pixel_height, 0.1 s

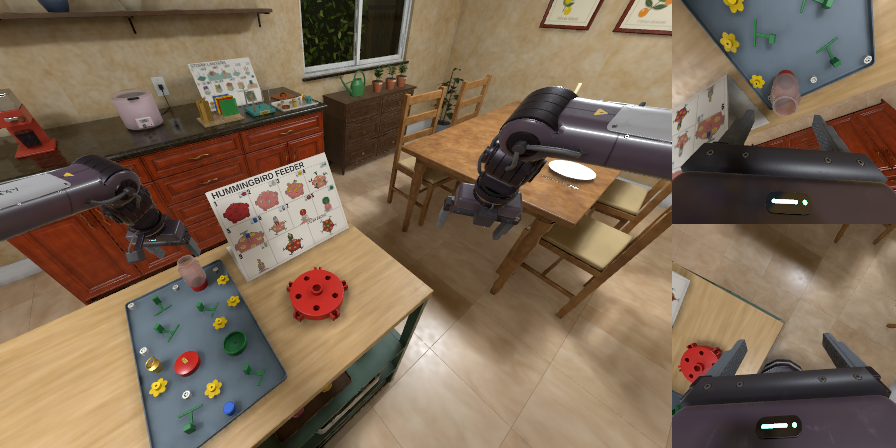R 305 394 431, 9 96 28, 95 1 -32, 110. L -425 511 461, -2 97 25, -100 0 -7, 84. Base. Camera 678, 0 66 75, 100 0 0

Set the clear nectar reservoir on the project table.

R467227283 L179252159 B500500500
